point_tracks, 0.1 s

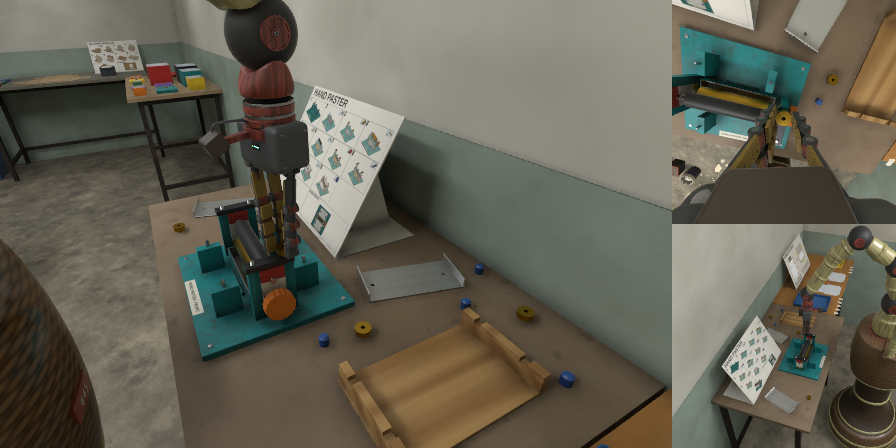R -78 25 564, 2 88 48, 69 33 -64, 23. Base. Camera 433, -3 -87 -49
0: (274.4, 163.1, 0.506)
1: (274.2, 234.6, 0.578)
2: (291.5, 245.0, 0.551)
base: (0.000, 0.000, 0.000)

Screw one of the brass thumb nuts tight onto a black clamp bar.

0: (275.4, 163.4, 0.507)
1: (282.3, 234.2, 0.579)
2: (285.9, 245.3, 0.551)
